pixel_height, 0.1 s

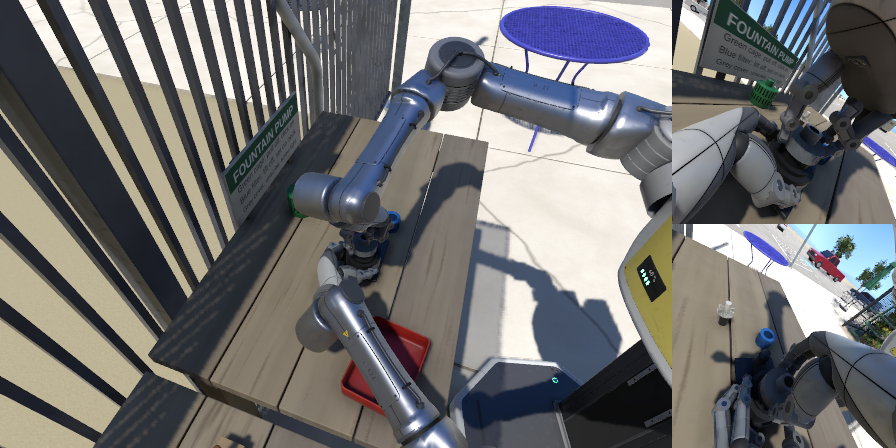R 55 646 535, 0 100 -1, 86 0 51, 50, tips 13 17 134, 26 83 135, 7 83 135, -11 46 60. L 50 697 532, 72 41 56, 62 1 -79, 70, tips 12 -9 134, 25 -97 139, 7 -94 135, -11 -47 61. Camera 729, -1 74 67, 100 1 0

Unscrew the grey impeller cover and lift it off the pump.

R364235106501509500485t502536490i498481496m499483495r500500500 L360258027500500499485t503464494i500507501m499521496r500500500
